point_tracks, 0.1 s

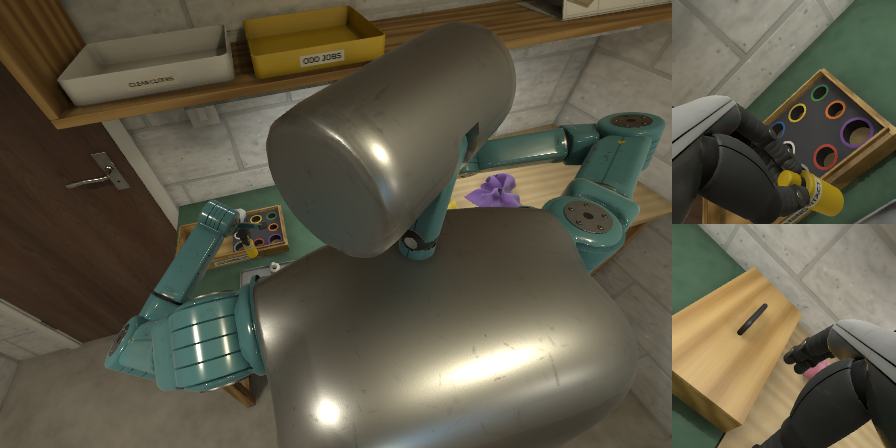R 236 -77 862, 6 66 75, -27 -71 65, 96, tips 15 -12 123, 21 106 124, 4 106 125. L -261 42 886, 5 67 74, 27 70 -66, 10, tips 15 -32 124, 21 -57 125, 4 -57 125. Base. Camera 1609, -6 -66 -75
0: (424.8, 161.4, 0.773)
1: (427.4, 209.7, 0.824)
2: (409.2, 183.1, 0.900)
3: (0.015, -0.012, 0.123)
4: (0.021, 0.106, 0.124)
5: (0.004, 0.106, 0.125)
10: (233.2, 208.3, 0.797)
11: (246.0, 241.2, 0.876)
12: (245.2, 233.7, 0.895)
13: (0.015, -0.032, 0.124)
14: (0.021, -0.057, 0.125)
15: (0.004, -0.057, 0.125)
base: (0.000, 0.000, 0.000)

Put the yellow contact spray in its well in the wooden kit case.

0: (424.9, 161.5, 0.772)
1: (427.5, 209.8, 0.824)
2: (409.3, 183.1, 0.900)
10: (234.4, 197.8, 0.823)
11: (246.6, 229.3, 0.906)
12: (246.1, 224.5, 0.919)
13: (0.017, -0.051, 0.117)
14: (0.020, -0.043, 0.120)
15: (0.004, -0.052, 0.123)
